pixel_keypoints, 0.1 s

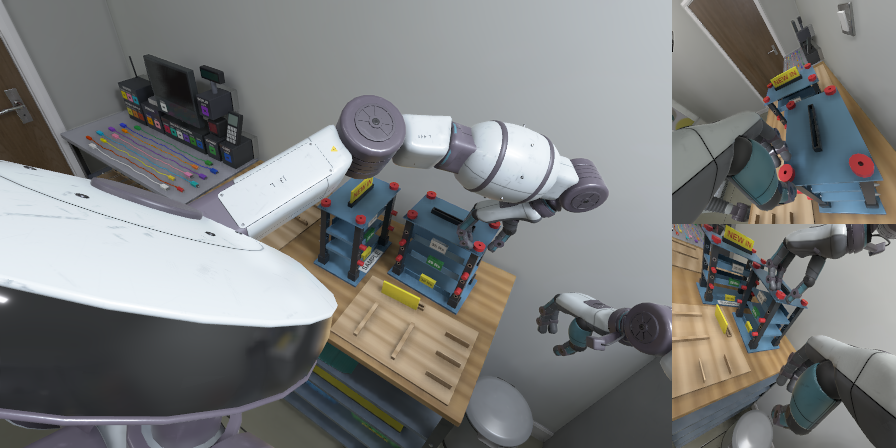R 486 252 791, -5 73 68, -3 -68 73, 31, tips 22 32 153, 33 84 154, 9 83 154. L 365 47 894, -6 73 68, 96 23 -17, 35, tips 21 -30 154, 34 -85 155, 9 -85 155. Base. Camera 890, 5 -74 -67

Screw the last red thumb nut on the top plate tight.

R744621500721681503712654497t500500500i500500500m500500500 L661471500653530501633523500t500497500i500501500m500502500 B500500500
